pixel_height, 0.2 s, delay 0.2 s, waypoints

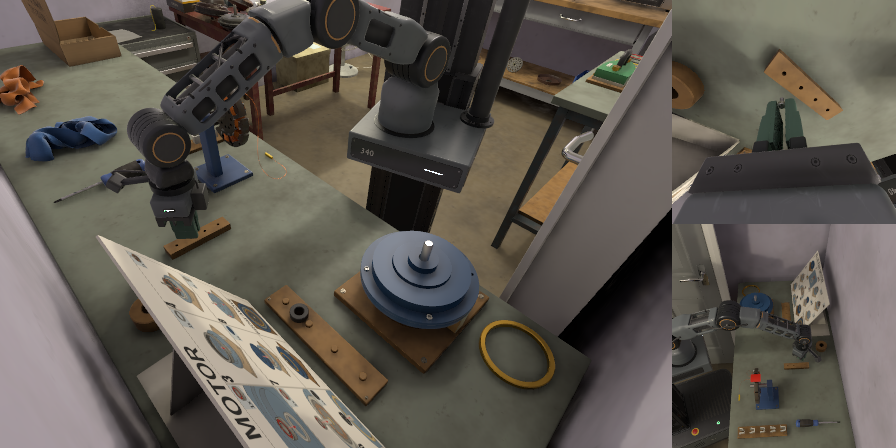R -249 483 489, 0 100 0, -10 0 100, 8. Base. Camera 547, 4 68 73, 100 -5 0

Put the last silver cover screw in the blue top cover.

R233223098501500500492 B500500500
